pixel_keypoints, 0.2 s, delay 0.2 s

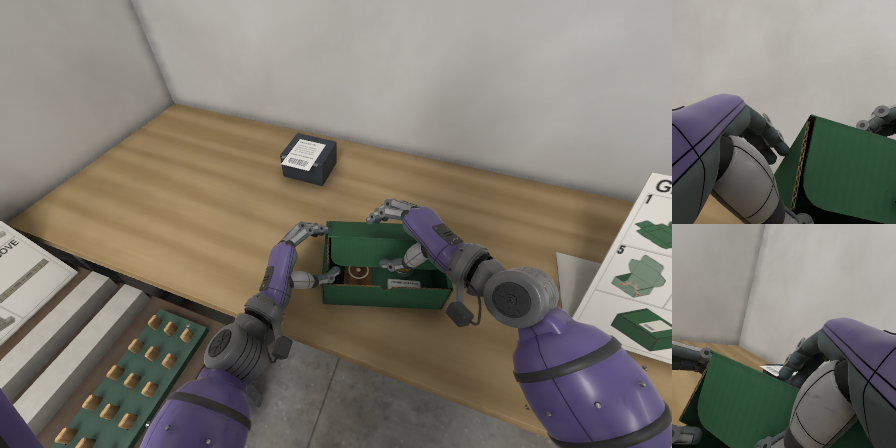R 77 29 534, -59 20 78, -24 -97 7, 61, tips 16 9 124, 21 84 126, 4 84 125, -12 85 122. L -15 50 565, 77 -20 60, 28 96 -5, 60, tips 16 -10 124, 21 -84 125, 4 -84 125, -13 -85 122. Base. Camera 570, 0 -65 -76

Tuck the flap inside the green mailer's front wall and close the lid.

R602503501548555502538491500t497504500i500500500m500500500r500500500 L431576487496578496480509494t488509497i500500500m500500500r500500500 B500500500
